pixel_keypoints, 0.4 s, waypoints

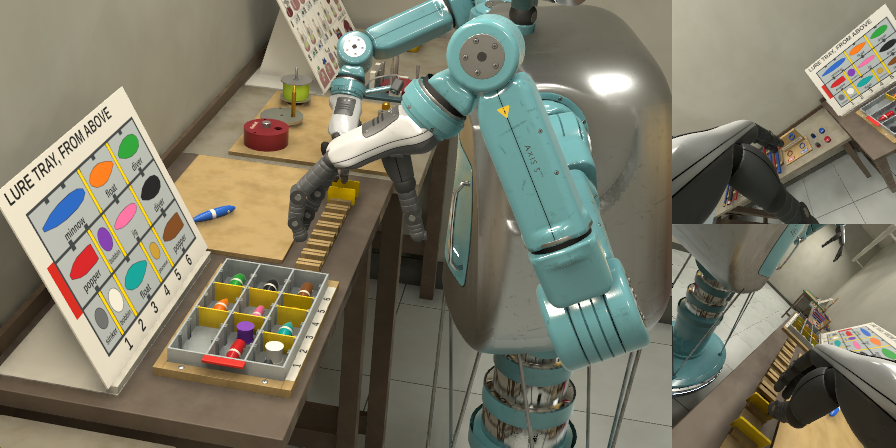R 13 -93 2032, -7 92 38, -21 35 -91, 14, tips 15 32 124, 21 61 126, 4 62 125. L 24 3 1130, -5 89 45, 100 5 2, 96, tips 15 12 123, 21 -106 124, 4 -106 125. Base. Camera 900, 5 -89 -45

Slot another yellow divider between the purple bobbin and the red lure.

R510344504507432505503443503t500502500i500498500m500500500 B500500500
